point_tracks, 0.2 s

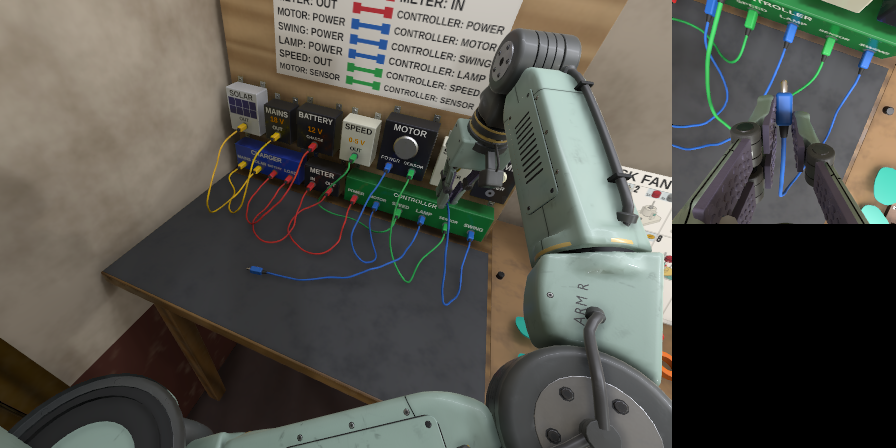R 211 -55 558, -7 53 84, 99 11 1, 12. Base. Camera 523, 8 -73 -68
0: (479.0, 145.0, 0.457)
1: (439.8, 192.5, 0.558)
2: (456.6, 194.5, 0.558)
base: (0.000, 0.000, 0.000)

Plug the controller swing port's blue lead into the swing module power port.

0: (469.9, 141.1, 0.501)
1: (442.1, 185.9, 0.604)
2: (452.2, 188.2, 0.600)
